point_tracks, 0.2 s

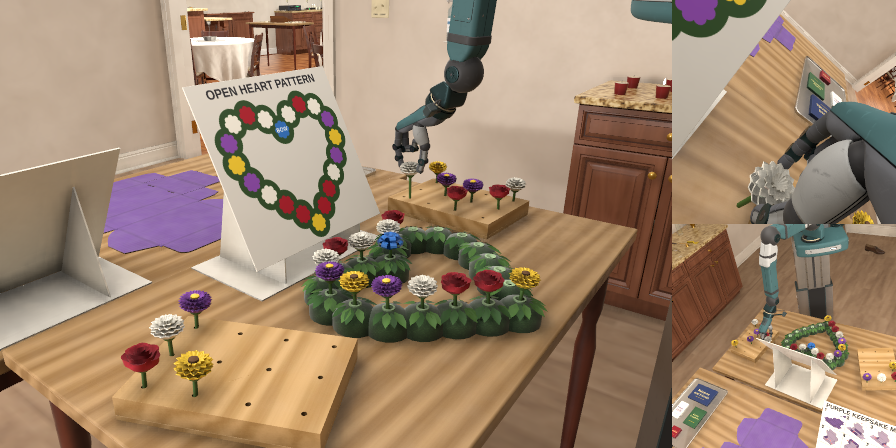R 164 -132 1263, 0 92 38, -65 -29 70, 25, tips 15 19 124, 15 74 126, 7 43 68. Camera 506, -1 -93 -38
0: (412.0, 108.7, 1.217)
1: (417.0, 165.4, 1.247)
2: (402.0, 161.0, 1.279)
3: (0.015, 0.019, 0.124)
4: (0.015, 0.074, 0.126)
5: (0.007, 0.043, 0.068)

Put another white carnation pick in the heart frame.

0: (414.0, 114.9, 1.173)
1: (416.8, 172.7, 1.208)
2: (405.8, 169.8, 1.228)
3: (0.016, 0.026, 0.124)
4: (0.015, 0.067, 0.125)
5: (0.007, 0.043, 0.066)
